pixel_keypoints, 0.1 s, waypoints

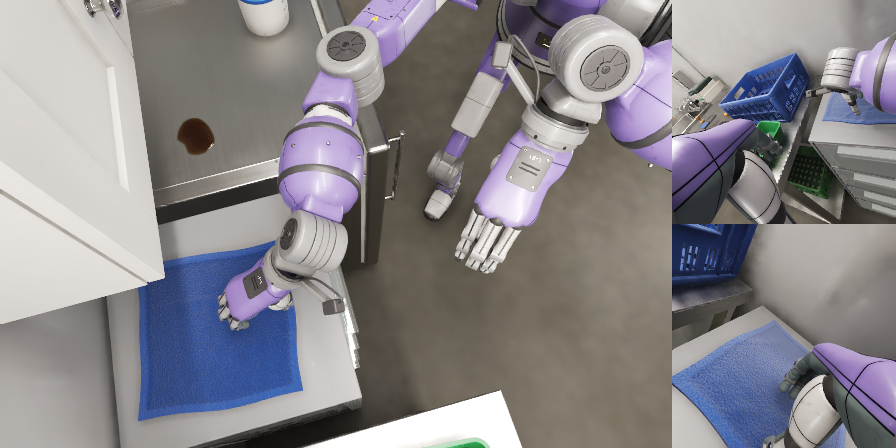R -117 143 792, 3 37 93, -94 33 -11, 54, tips 15 13 124, 21 81 126, 4 81 125, -12 81 122. L 188 -8 622, 5 36 93, 50 -82 29, 96, tips 15 12 123, 21 -106 124, 4 -106 125, -13 -107 122. Camera 865, -5 -36 -93

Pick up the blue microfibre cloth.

R414605505443624503413640506t501512498i500492500m500496499r500497500 L674424499
